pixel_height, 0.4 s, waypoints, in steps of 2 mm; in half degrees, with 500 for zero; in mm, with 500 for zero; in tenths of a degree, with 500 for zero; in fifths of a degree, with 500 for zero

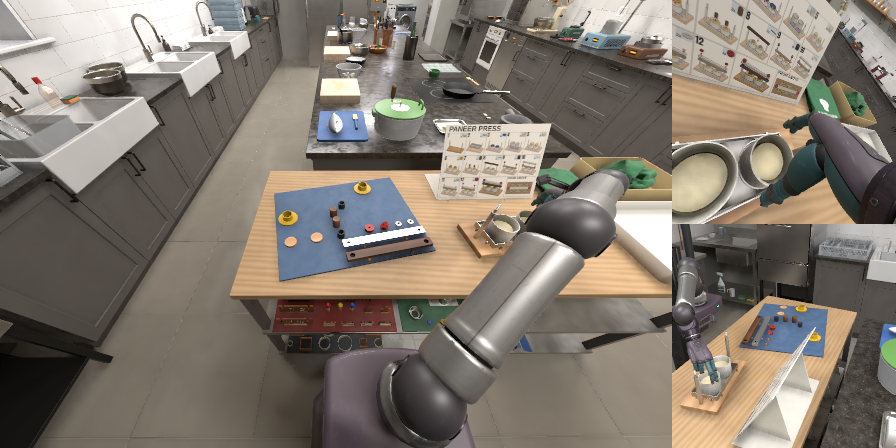R 690 548 539, 0 100 0, 50 0 87, 96, tips 15 -13 123, 24 106 124, 6 106 125, -10 41 66, -21 39 59. Base. Head 0 48. Camera 1511, 0 74 67, 100 0 0

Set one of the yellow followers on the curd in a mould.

R546203505500499500500t500507501i500497501m500496500r500500500l500500500 B500500500
